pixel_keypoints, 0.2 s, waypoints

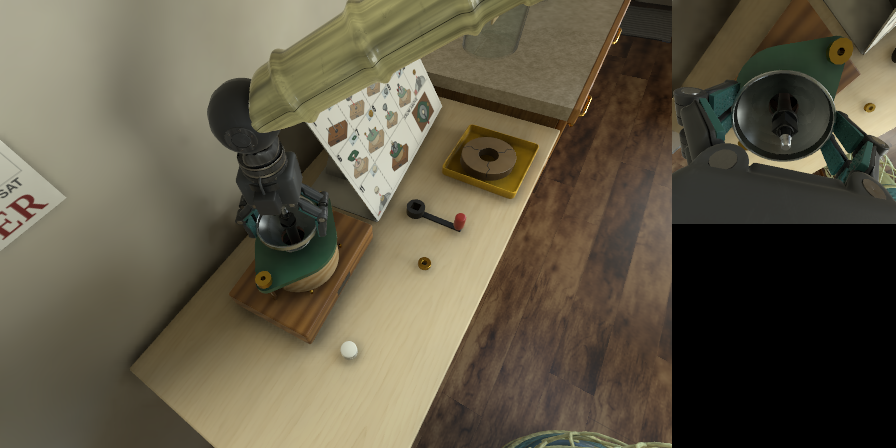R -81 1 629, 12 56 82, 99 -3 -13, 106. Camera 675, -12 -57 -82

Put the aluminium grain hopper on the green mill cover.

R436431506420500505488498507
